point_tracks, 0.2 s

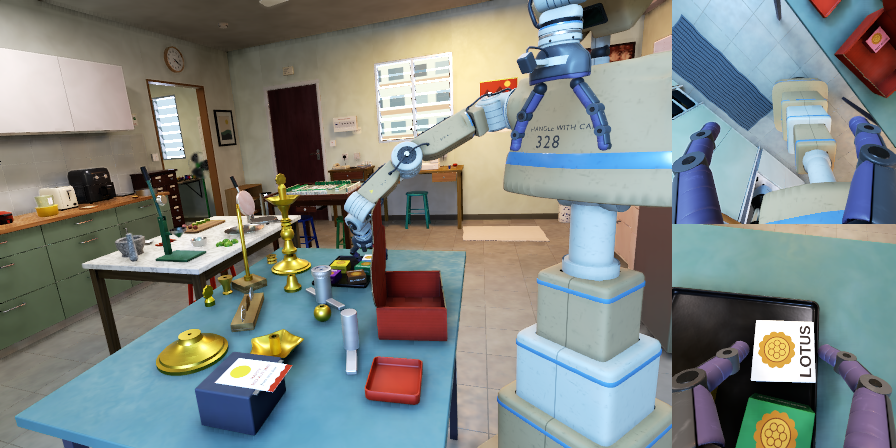R 128 126 1396, 24 61 75, 96 -2 -29, 70, tips 0 -44 146, 0 43 147. L 364 -135 636, 9 97 23, -48 -16 86, 126, tips 0 75 146, 0 -74 147. Base. Camera 1277, -9 -97 -23
0: (364.1, 238.4, 1.305)
1: (358.0, 257.6, 1.409)
2: (382.4, 257.7, 1.383)
3: (0.000, -0.044, 0.146)
4: (0.000, 0.043, 0.147)
10: (557.7, 64.0, 0.608)
11: (515.6, 142.3, 0.699)
12: (602.7, 139.8, 0.573)
13: (0.000, 0.075, 0.146)
14: (0.000, -0.074, 0.147)
base: (0.000, 0.000, 0.000)

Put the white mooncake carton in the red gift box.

0: (364.2, 238.3, 1.306)
1: (358.0, 257.5, 1.409)
2: (382.6, 257.7, 1.383)
10: (557.8, 64.0, 0.609)
11: (515.5, 142.2, 0.699)
12: (602.6, 139.8, 0.573)
